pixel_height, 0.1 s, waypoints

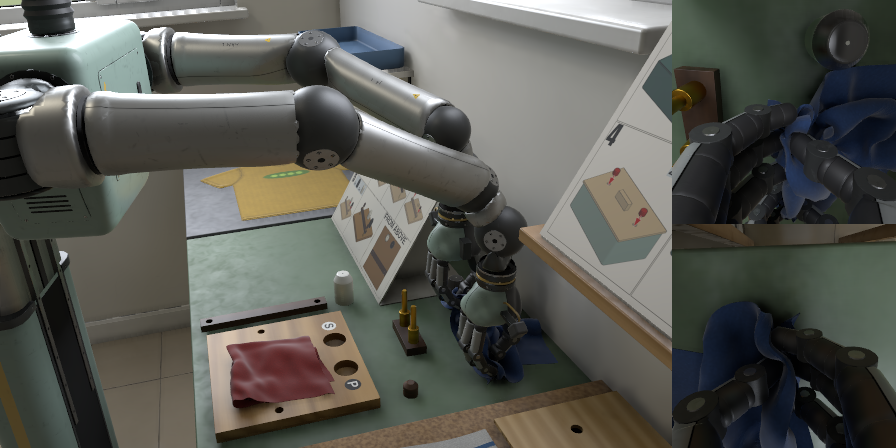R 209 642 803, -5 100 -1, -96 -5 -28, 0, tips 0 -9 143, 23 0 145, 0 9 146, -23 -4 144. L 175 589 917, 0 100 0, 98 0 19, 0, tips 0 13 144, 23 0 145, 0 -5 147, -23 4 144. Base. Camera 662, -2 43 90, 100 6 0

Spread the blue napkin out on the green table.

R488355038500501499501t500506497i500499500m500494498r500499499 L453295073499500500499t500493497i500501500m500508497r500501500 B501500500
